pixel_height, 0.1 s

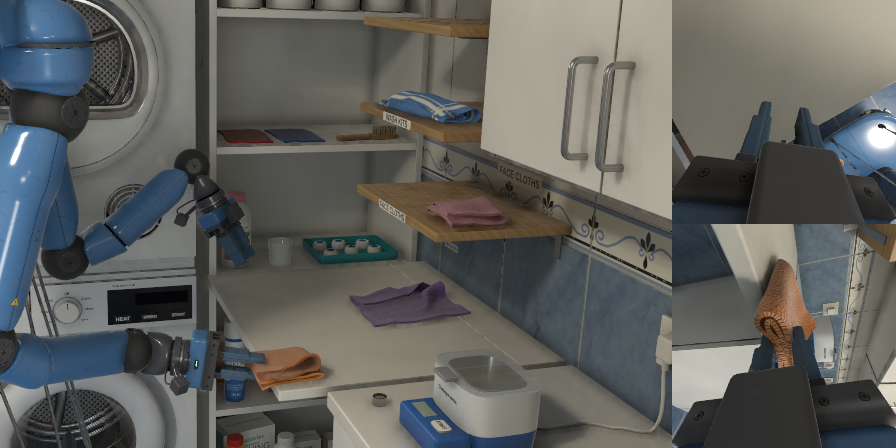R -120 666 1534, 99 14 9, 14 -99 1, 21. L -182 573 1911, 50 87 -3, -37 18 -91, 30. Base. Camera 677, 1 25 97, 100 -3 0

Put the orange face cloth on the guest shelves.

R256365011500500500490 L242255104 B500500500
